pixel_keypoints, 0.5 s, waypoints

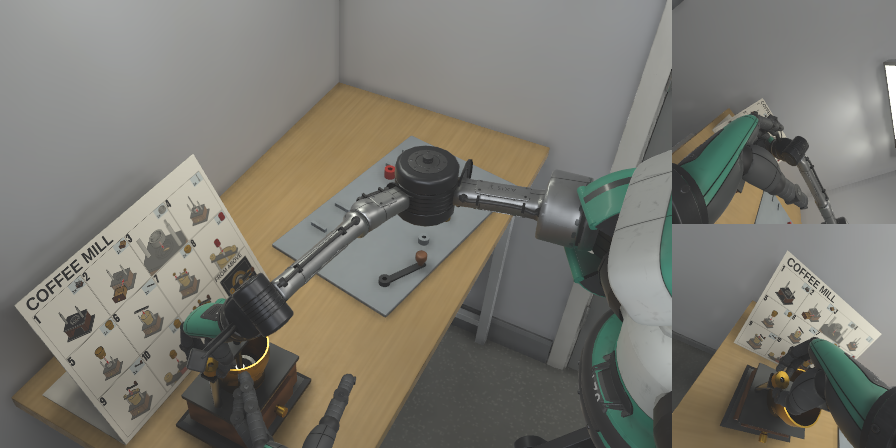R -186 210 1097, -1 74 67, -79 -42 45, 21, tips 14 28 124, 24 64 125, 6 64 124, -10 41 57, -22 41 52. L -45 181 829, 6 -80 60, 99 -3 -13, 96, tips 15 12 123, 21 -106 124, 4 -106 125, -13 -107 122, -28 -104 102. Base. Camera 1096, 0 -73 -69

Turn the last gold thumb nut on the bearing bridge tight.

R365632497383723495367695502t500498500i500501500m500501500r500501500l500500500 L449881499510738499409738499 B500500500
